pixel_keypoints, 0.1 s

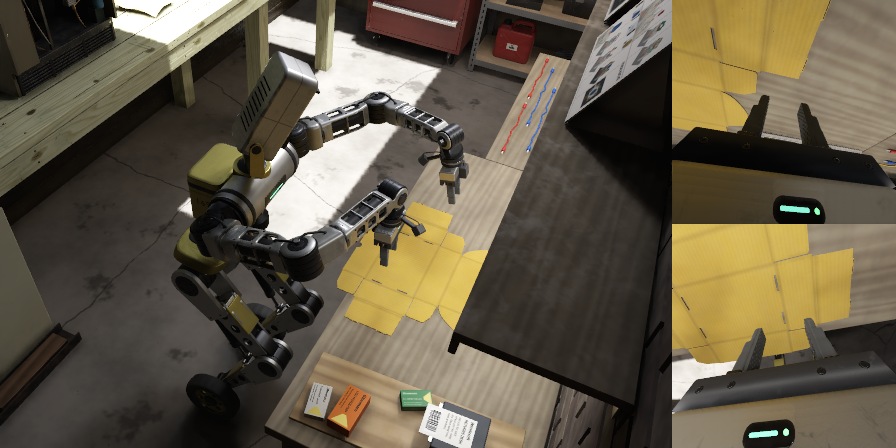R 141 79 1666, 2 74 67, -41 62 -67, 55. L 361 -88 1903, 17 77 61, 41 -62 67, 41. Base. Camera 1347, 5 -72 -70

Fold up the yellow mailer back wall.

R560524492564564485557583496 L617417506620462499619468513 B500500500
